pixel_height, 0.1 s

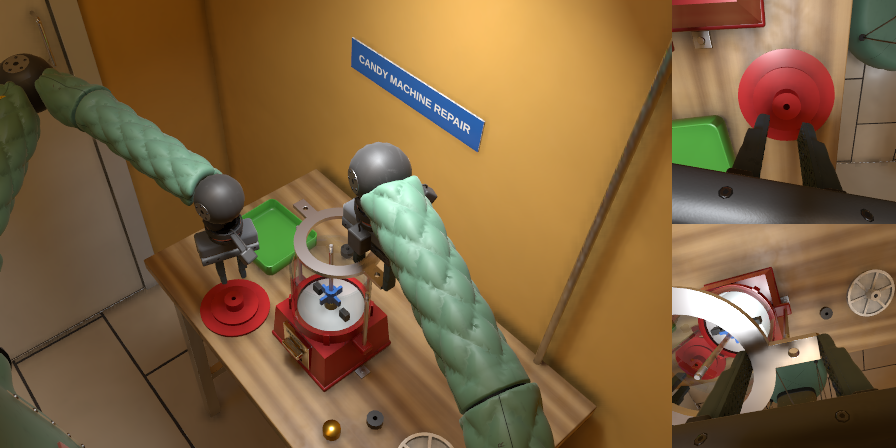R 67 812 668, 1 100 0, 62 -1 -78, 63. L -200 999 808, 0 100 0, -92 0 -39, 28. Base. Camera 1121, 0 73 69, 100 -1 0

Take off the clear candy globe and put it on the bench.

R402265323501504501488 L236259174500515500500 B500500500
